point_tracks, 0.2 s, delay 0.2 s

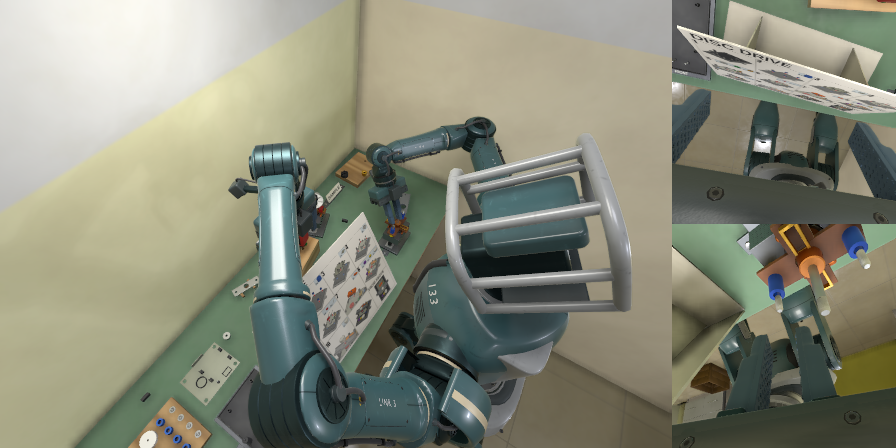R 184 -20 1002, 30 84 44, 81 -47 34, 20. L -84 41 629, 1 60 80, 55 -67 49, 110. Base. Camera 958, -1 -60 -80
0: (385.1, 182.2, 0.949)
1: (389.1, 219.7, 0.995)
2: (398.7, 213.8, 1.009)
10: (283.5, 204.2, 0.533)
11: (311.6, 221.4, 0.661)
12: (270.8, 268.3, 0.597)
base: (0.000, 0.000, 0.000)

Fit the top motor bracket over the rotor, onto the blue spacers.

0: (386.0, 176.6, 0.931)
1: (390.1, 215.1, 0.977)
2: (399.8, 209.1, 0.991)
